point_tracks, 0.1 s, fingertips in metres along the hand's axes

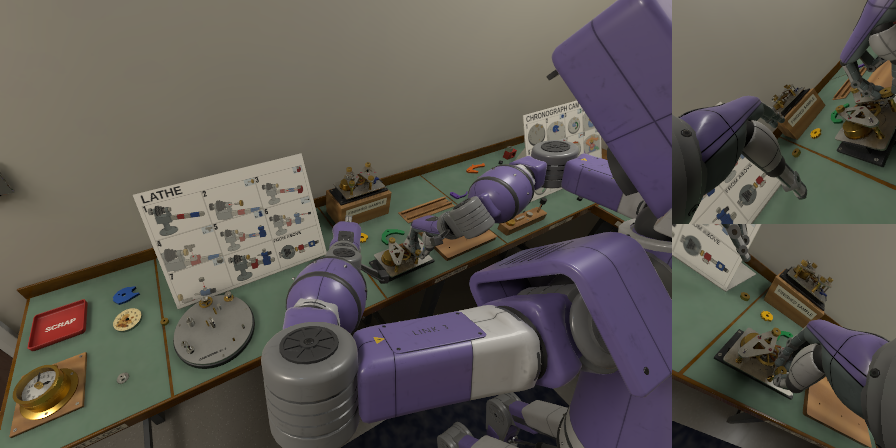R 224 73 873, 0 74 67, -44 -60 67, 12, tips 15 33 125, 24 59 125, 6 60 126, -10 42 56. L 34 61 821, -1 36 93, -9 93 -36, 96, tips 15 12 123, 24 -105 124, 6 -106 125, -10 -40 66. Base. Camera 713, 0 -74 -67
0: (426.6, 216.3, 0.792)
1: (421.8, 253.9, 0.862)
2: (414.6, 246.1, 0.884)
3 thumb: (0.015, 0.033, 0.125)
4 index: (0.024, 0.059, 0.125)
5 middle: (0.006, 0.060, 0.126)
6 ring: (-0.010, 0.042, 0.056)
10: (351.5, 230.9, 0.709)
11: (346.8, 269.2, 0.801)
12: (350.3, 225.6, 0.842)
13 thumb: (0.015, 0.012, 0.123)
14 index: (0.024, -0.105, 0.124)
15 middle: (0.006, -0.106, 0.125)
16 ring: (-0.010, -0.040, 0.066)
base: (0.000, 0.000, 0.000)

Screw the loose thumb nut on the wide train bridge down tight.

0: (426.5, 215.9, 0.794)
1: (424.3, 252.5, 0.866)
2: (412.6, 246.9, 0.882)
3 thumb: (0.015, 0.032, 0.125)
4 index: (0.024, 0.062, 0.125)
5 middle: (0.006, 0.063, 0.126)
10: (351.7, 230.8, 0.710)
11: (347.0, 269.1, 0.801)
12: (350.5, 225.5, 0.842)
14 index: (0.024, -0.106, 0.124)
15 middle: (0.005, -0.106, 0.125)
